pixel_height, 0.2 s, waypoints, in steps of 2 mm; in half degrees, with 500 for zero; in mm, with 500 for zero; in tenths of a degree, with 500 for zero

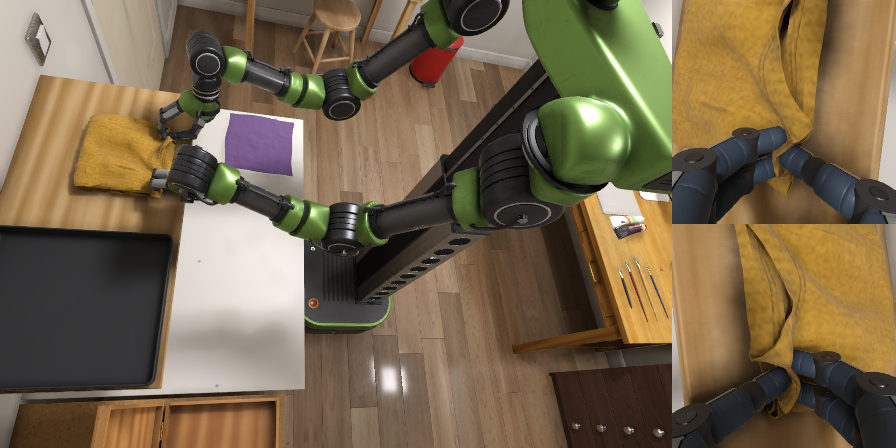R -200 880 595, -62 70 -34, -75 -66 2, 0, tips 0 -5 141, 12 10 145, -12 9 144. L -192 880 455, -65 71 29, 75 66 8, 0, tips 0 5 142, 12 -7 144, -12 -8 145. Base. Camera 2041, 23 89 40, 97 -25 0

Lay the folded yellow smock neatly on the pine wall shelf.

R170134581500500502500t500519489i500481491m500482491 L163183581501501503500t500480487i500517491m500520490
